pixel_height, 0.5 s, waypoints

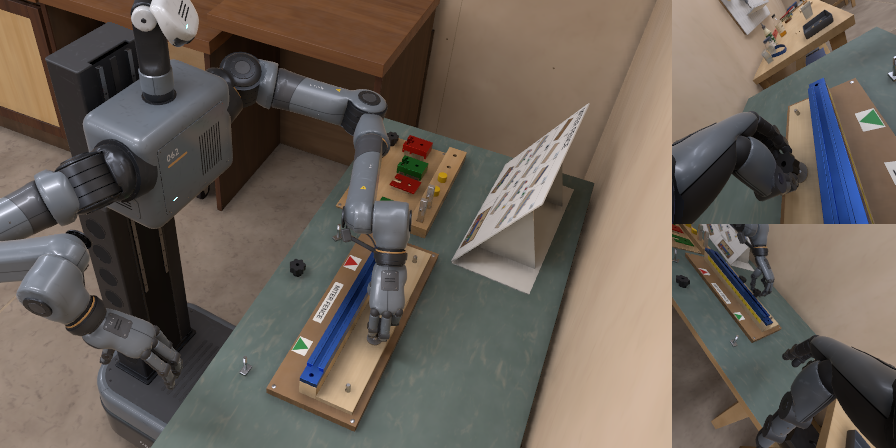R -272 997 664, 0 100 0, 100 0 -9, 96, tips 17 -13 122, 29 106 123, 6 107 125, -18 107 121. L 145 1118 852, -1 100 -2, -1 2 100, 27, tips 16 -23 124, 25 -66 125, 6 -67 124, -14 -42 56. Camera 1179, 4 70 71, 100 -6 0

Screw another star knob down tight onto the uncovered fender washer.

R139361182500500500500t500500500i500500500m500500500r500500500 L374326055501500501485t502480495i499511497m500509497r500500500
